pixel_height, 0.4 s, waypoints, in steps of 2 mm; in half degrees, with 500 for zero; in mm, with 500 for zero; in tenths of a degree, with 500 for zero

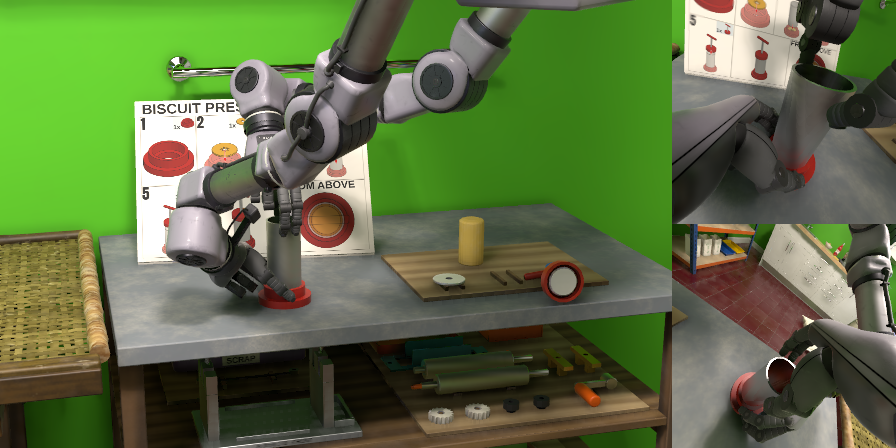R -85 457 1683, 0 100 0, 25 0 -97, 64, tips 15 7 124, 24 86 125, 5 87 126, -11 40 66, -27 38 60. L -92 568 1684, 71 68 20, 30 -3 -95, 61, tips 16 -8 124, 24 -81 125, 5 -87 125, -12 -43 55, -28 -40 51. Base. Camera 1349, 0 27 96, 100 1 0

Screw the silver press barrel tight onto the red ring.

R284225442500498500498t500502500i500498500m500498500r500500500l500500500 L280288390499500500485t502456489i498523496m500523496r500501501l500500500
